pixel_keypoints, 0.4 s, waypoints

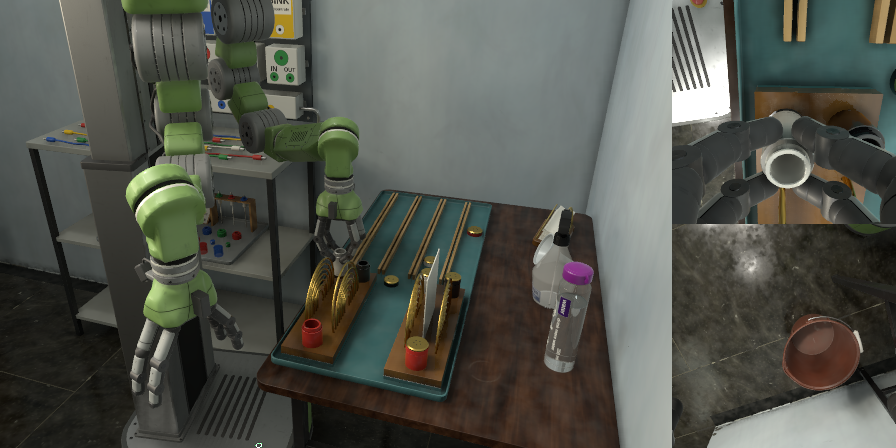R -207 197 820, 0 89 45, 61 -36 70, 126, tips 18 -74 147, 18 74 147, -18 74 147, -18 -74 147. L 8 63 1246, 1 90 43, 94 13 -30, 4, tips 19 12 146, 18 -9 146, -18 -10 146, -18 13 146. Base. Camera 698, -1 -89 -45

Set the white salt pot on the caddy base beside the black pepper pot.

R344600500i500500500m500500500 L502475505507551505498550504t500497499i500506498m500506498r500494498 B500500500
